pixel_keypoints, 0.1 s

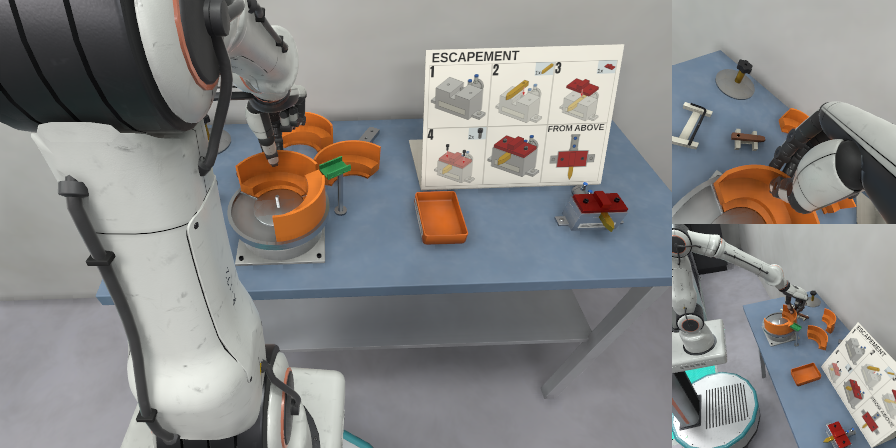R -130 -146 859, 3 68 73, -11 -72 68, 5, tips 21 52 177, 34 78 178, 9 79 178, -14 60 79, -31 59 72. Base. Camera 1538, -1 -67 -74

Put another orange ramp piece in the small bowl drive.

R431288475440381468440361486t501488500i500514500m500513500r500497507l500498505 B500500500
